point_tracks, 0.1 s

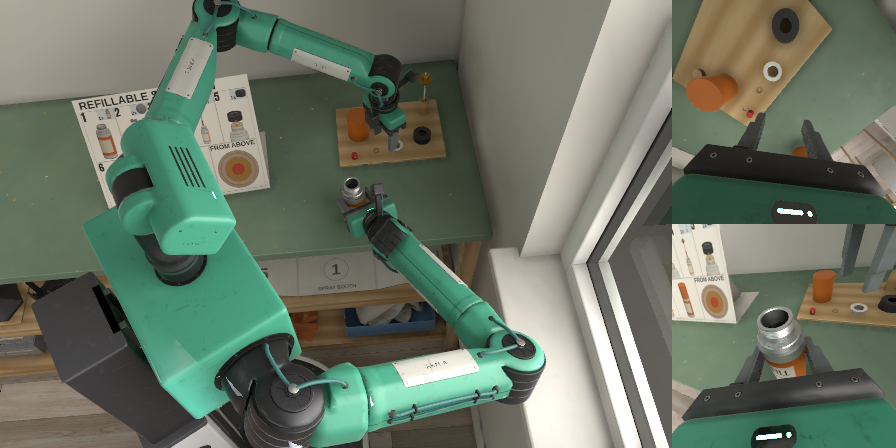R 43 -61 1485, -37 -46 81, 90 -41 17, 57. L 119 -210 1528, 8 52 85, 54 69 -48, 54. Base. Camera 1327, -8 -52 -85
0: (374.1, 220.2, 1.388)
1: (338.4, 203.6, 1.478)
2: (367.4, 190.6, 1.492)
10: (383.2, 103.1, 1.427)
11: (392.6, 146.6, 1.511)
12: (375.2, 127.5, 1.546)
base: (0.000, 0.000, 0.000)

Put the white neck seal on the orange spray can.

0: (374.2, 220.2, 1.388)
1: (340.3, 202.7, 1.479)
2: (365.7, 191.4, 1.491)
10: (391.9, 97.4, 1.465)
11: (400.9, 139.9, 1.549)
12: (383.7, 121.4, 1.584)
